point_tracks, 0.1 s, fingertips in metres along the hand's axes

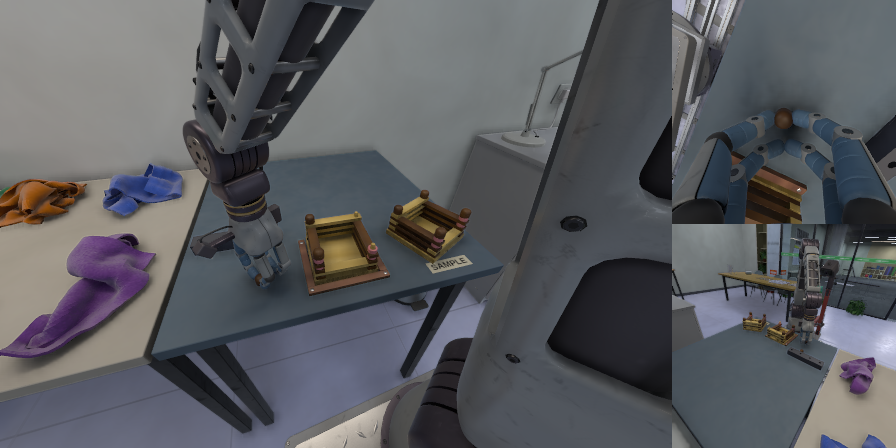R -137 96 446, 0 78 63, -76 -41 51, 16, tips 18 -16 146, 18 16 146, -18 7 143, -18 -7 143. Base. Head -20 39. Camera 375, 0 -78 -63
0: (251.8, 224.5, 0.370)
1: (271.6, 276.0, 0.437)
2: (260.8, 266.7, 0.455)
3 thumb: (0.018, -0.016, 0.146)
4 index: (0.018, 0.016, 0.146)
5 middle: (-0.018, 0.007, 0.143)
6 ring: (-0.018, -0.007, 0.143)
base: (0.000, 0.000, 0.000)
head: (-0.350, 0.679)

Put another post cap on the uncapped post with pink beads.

0: (247.0, 208.7, 0.350)
1: (266.1, 263.2, 0.420)
2: (259.6, 257.7, 0.431)
3 thumb: (0.018, -0.008, 0.143)
4 index: (0.018, 0.004, 0.142)
5 middle: (-0.018, 0.005, 0.142)
6 ring: (-0.018, -0.005, 0.142)
